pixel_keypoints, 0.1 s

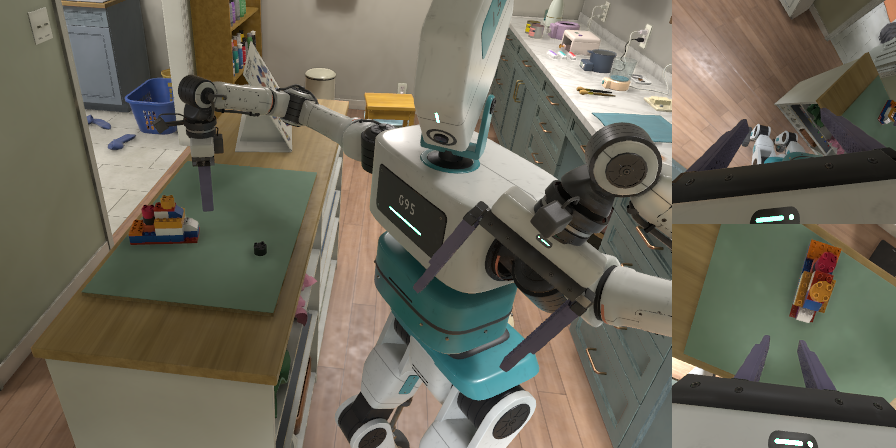R -301 -57 1249, -5 84 53, -22 -53 82, 49. L 162 119 663, -46 71 53, -72 -65 25, 128. Base. Camera 770, 4 -84 -53

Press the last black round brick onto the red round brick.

R389411503394491503391470502 L691544500
